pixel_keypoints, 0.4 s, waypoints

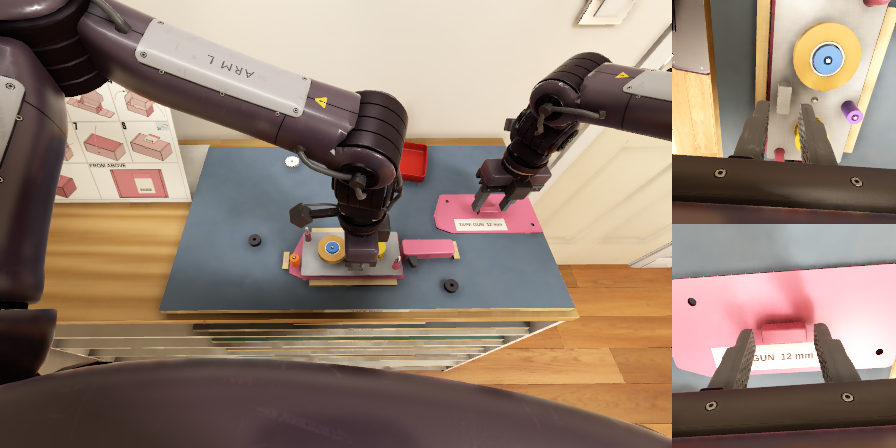R 334 -41 658, 0 53 85, 100 -2 1, 50. L 37 57 550, 1 53 85, -1 -85 53, 25. Base. Camera 584, 0 -53 -84

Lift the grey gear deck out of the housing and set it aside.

R687400466646474453666449489 L521511568518542554519575556 B500500500
